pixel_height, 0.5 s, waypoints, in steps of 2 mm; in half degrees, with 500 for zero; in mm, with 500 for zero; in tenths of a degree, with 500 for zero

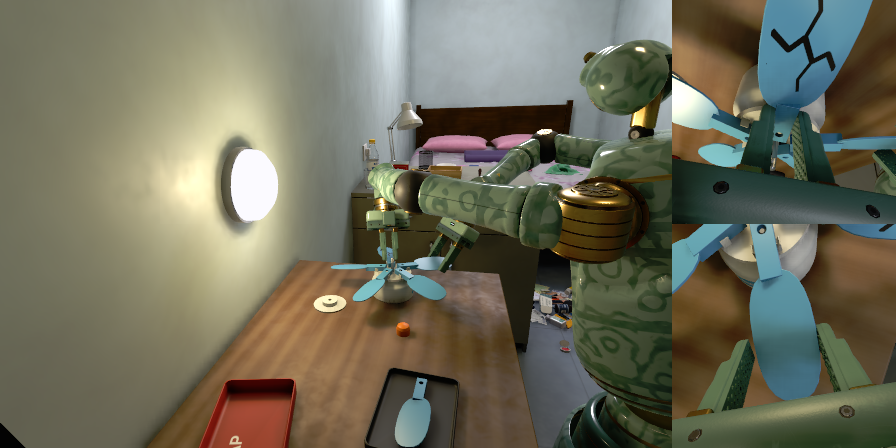R 243 467 972, -54 83 -16, -26 1 97, 55. L 122 452 995, 0 88 -47, 100 -1 -1, 17. Base. Camera 1317, -2 34 94, 100 5 0

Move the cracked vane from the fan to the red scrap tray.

R437261425 L389253435512500500483 B500500500
